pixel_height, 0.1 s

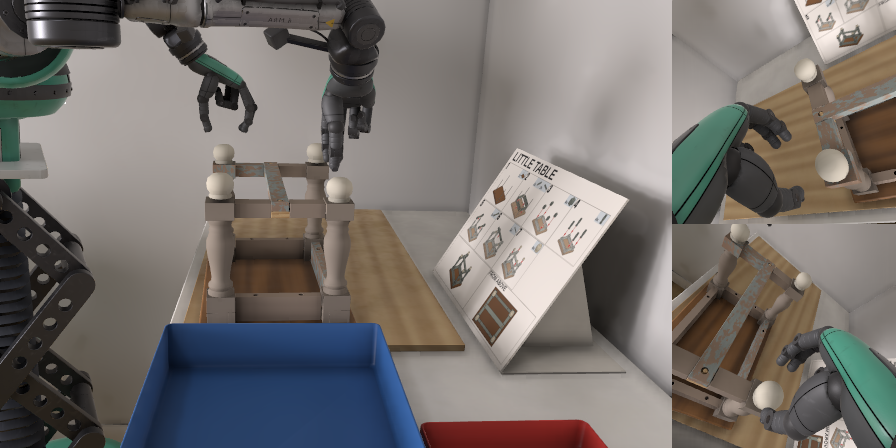R 4 169 952, 0 100 -1, -6 1 100, 52, tips 17 14 124, 24 80 125, 6 82 125, -10 41 61, -22 40 55. L -204 169 1252, 1 100 0, -93 1 -37, 52, tips 12 -13 124, 24 -81 125, 6 -80 125, -10 -40 62, -22 -41 55. Base. Camera 459, 1 27 96, 100 -4 0

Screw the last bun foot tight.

R333156290500500500501t499499500i500500500r500499504l500500504 L227122292499500500501t502500500i500499500m500499500r500500502l501502503 B500500500
